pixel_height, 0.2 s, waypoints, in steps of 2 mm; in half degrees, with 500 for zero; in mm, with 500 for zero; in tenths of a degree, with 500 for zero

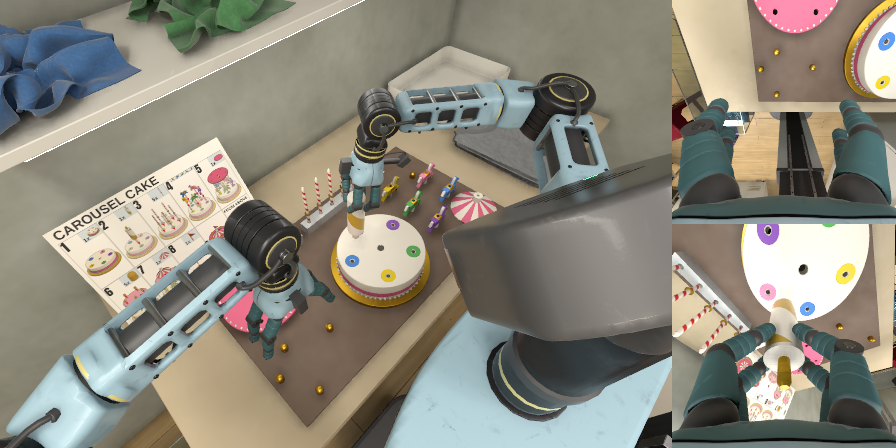R 12 584 516, -18 98 -4, 25 1 -97, 16, tips 19 -16 130, 19 16 130, -19 16 130, -19 -16 130. L -102 545 238, 0 100 0, 72 0 69, 112, tips 19 66 131, 19 -66 131, -19 -66 131, -19 66 131. Base. Camera 1664, -5 79 61, 100 6 0

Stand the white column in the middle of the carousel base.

R378206538499500498485t499512495i500479491m500480491r500521491 L292314559500500500500 B500500500
